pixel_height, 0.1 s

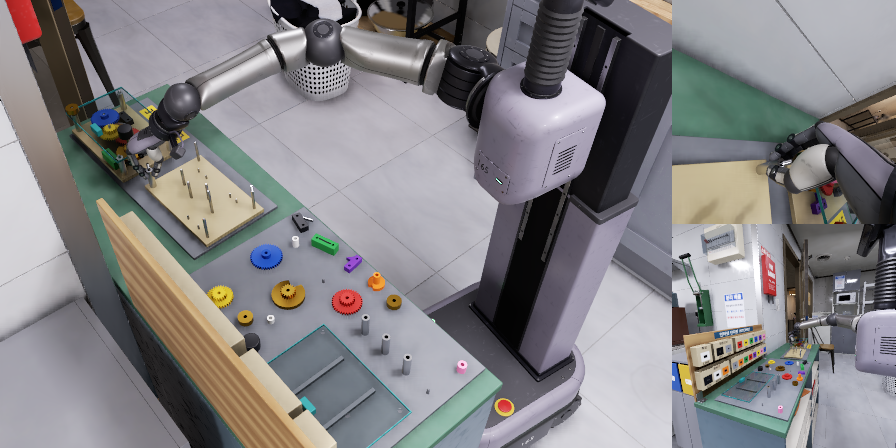R -389 992 1059, 0 100 2, -100 0 4, 5, tips 13 29 104, 20 44 105, 5 49 105, -9 36 47. Base. Camera 1054, 0 74 68, 100 0 0

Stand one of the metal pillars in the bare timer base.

R148171063500500500502t500498500i500502500m500501500r500500500 B500500500
